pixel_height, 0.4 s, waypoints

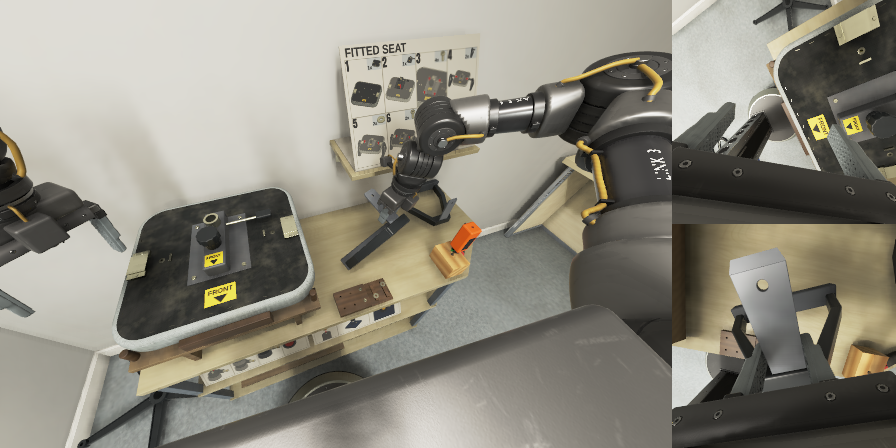R 151 481 439, -13 98 14, 74 0 67, 40. L -388 300 159, -9 99 -14, 33 17 93, 110. Base. Head -15 50. Camera 752, 0 77 64, 100 0 0

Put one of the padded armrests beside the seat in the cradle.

R365213288492450488490 L073271452 B500500500
